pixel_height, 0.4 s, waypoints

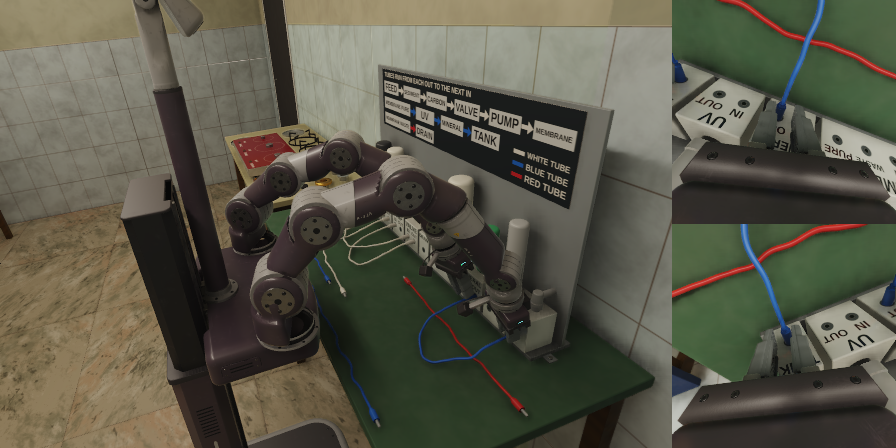R 337 686 738, 24 94 26, -24 -20 95, 22. L 278 685 899, 34 94 -4, -42 19 89, 23. Base. Camera 759, -4 46 89, 100 9 0

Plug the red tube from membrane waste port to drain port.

R509334101493552500500 L443273103506450504500 B500500500
